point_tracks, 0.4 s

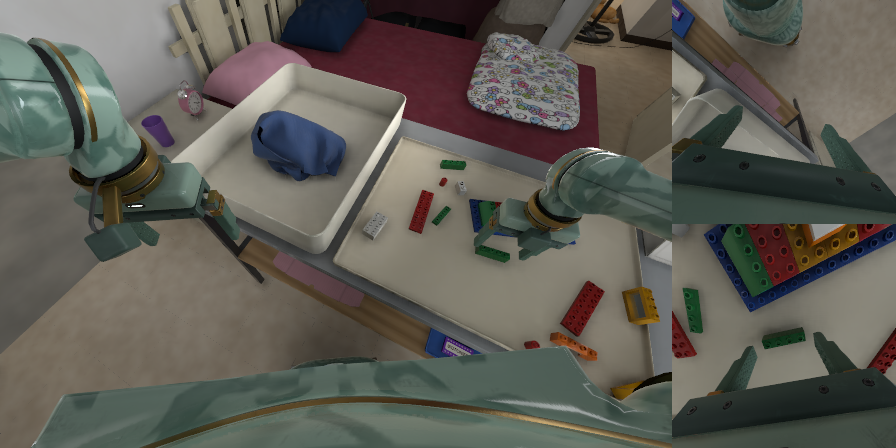R 346 48 509, 0 51 86, 94 30 -18, 80. L -213 14 360, 0 51 86, -100 7 -4, 110. Base. Camera 512, 0 -51 -86
0: (542.1, 214.8, 0.406)
1: (475.6, 238.6, 0.518)
2: (526.1, 253.6, 0.500)
10: (133.0, 178.7, 0.256)
11: (145.8, 235.9, 0.357)
12: (235.5, 229.4, 0.362)
base: (0.000, 0.000, 0.000)

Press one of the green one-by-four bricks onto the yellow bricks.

0: (535.1, 219.8, 0.420)
1: (471.8, 241.8, 0.532)
2: (520.8, 256.6, 0.514)
10: (133.2, 178.7, 0.257)
11: (145.9, 235.9, 0.357)
12: (235.6, 229.4, 0.363)
